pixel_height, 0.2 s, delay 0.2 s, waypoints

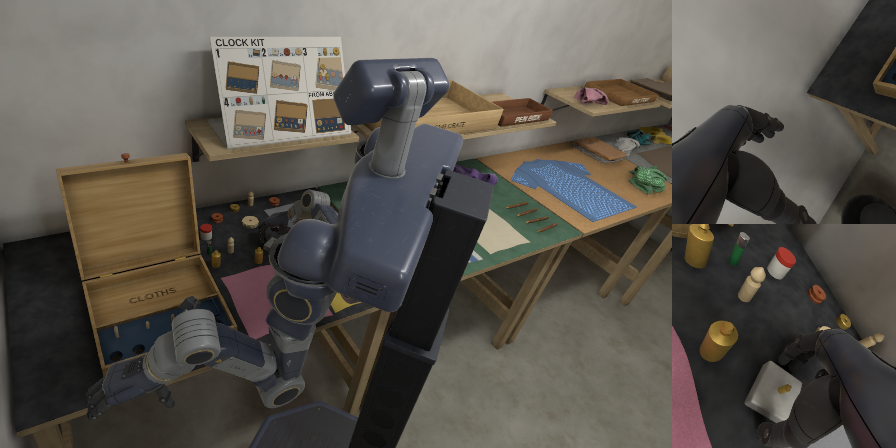R -50 976 1183, 0 100 0, -90 0 43, 68, tips 15 5 124, 24 88 126, 7 88 125, -10 40 66, -22 40 59. L -241 801 481, 0 100 1, 100 0 6, 96, tips 15 12 123, 21 -106 124, 4 -106 125, -13 -107 122, -28 -104 102. Base. Camera 996, 9 59 80, 99 -15 0

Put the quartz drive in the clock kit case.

R274243020500500500489t500507500i500494500m500493500r500500500l500500500 L134400194500501500500 B500500499
